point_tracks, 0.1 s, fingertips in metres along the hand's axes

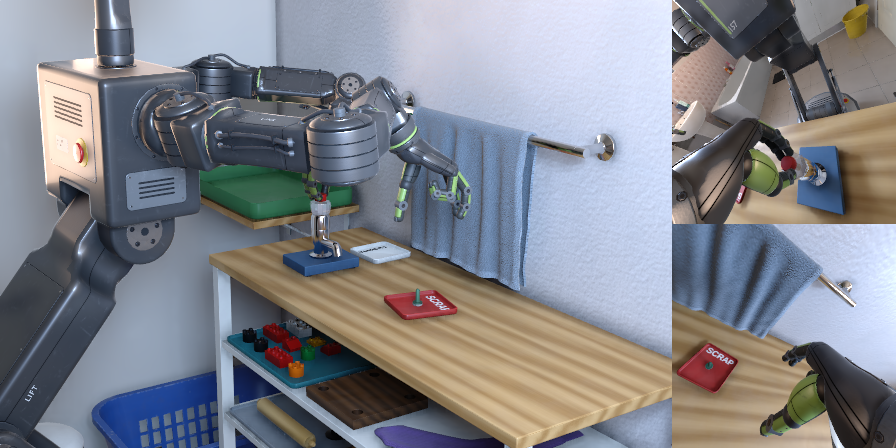R 159 -20 1729, -1 96 28, 96 -7 28, 93, tips 15 -7 124, 24 101 125, 7 101 126, -10 40 66, -22 39 60. L -34 -66 2110, 1 96 28, 51 -24 83, 17, tips 14 -29 124, 24 -61 125, 6 -62 126, -10 -43 56, -22 -42 51. Base. Camera 681, 0 -96 -28
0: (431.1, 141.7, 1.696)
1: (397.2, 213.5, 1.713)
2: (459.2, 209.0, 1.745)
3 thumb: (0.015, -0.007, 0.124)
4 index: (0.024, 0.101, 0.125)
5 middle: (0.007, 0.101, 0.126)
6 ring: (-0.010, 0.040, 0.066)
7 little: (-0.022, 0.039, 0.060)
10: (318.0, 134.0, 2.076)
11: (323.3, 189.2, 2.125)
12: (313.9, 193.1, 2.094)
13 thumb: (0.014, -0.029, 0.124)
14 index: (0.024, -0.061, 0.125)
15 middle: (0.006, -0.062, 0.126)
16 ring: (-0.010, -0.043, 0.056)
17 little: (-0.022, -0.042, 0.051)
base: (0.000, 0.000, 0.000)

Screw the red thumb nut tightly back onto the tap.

0: (431.1, 141.7, 1.696)
1: (397.4, 213.5, 1.714)
2: (459.0, 209.0, 1.745)
6 ring: (-0.010, 0.040, 0.065)
7 little: (-0.021, 0.039, 0.060)
10: (317.9, 134.5, 2.077)
11: (323.9, 189.2, 2.129)
12: (313.0, 193.9, 2.093)
13 thumb: (0.014, -0.025, 0.124)
14 index: (0.024, -0.065, 0.125)
15 middle: (0.006, -0.066, 0.126)
16 ring: (-0.011, -0.043, 0.055)
17 little: (-0.021, -0.041, 0.051)
